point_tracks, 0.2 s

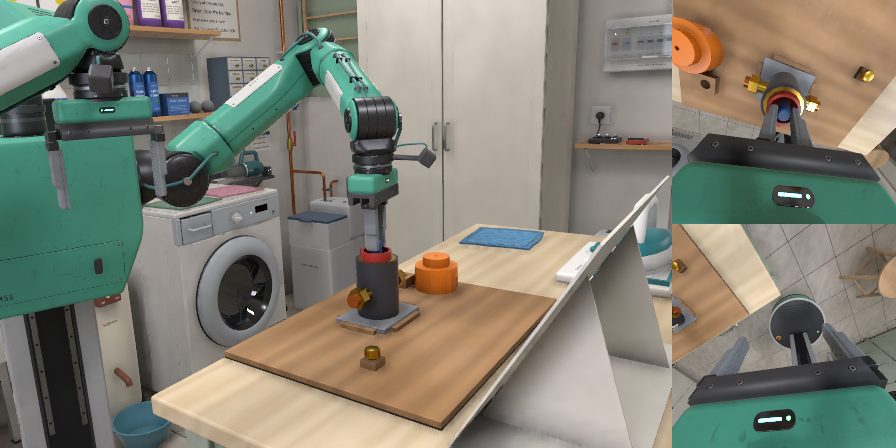R -290 -41 757, 4 97 23, -84 16 -52, 110. L 69 30 996, 5 97 23, -45 23 -87, 19. Camera 413, -5 -97 -23
0: (100.6, 98.0, 0.729)
1: (162.5, 185.4, 0.791)
2: (59.2, 198.7, 0.723)
10: (372.5, 171.3, 0.968)
11: (370.6, 243.4, 0.979)
12: (379.4, 237.7, 1.013)

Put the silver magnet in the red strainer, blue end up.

0: (100.3, 98.1, 0.729)
1: (162.3, 185.5, 0.791)
2: (59.0, 198.9, 0.723)
10: (372.9, 171.9, 0.969)
11: (372.2, 243.2, 0.984)
12: (378.4, 239.1, 1.008)
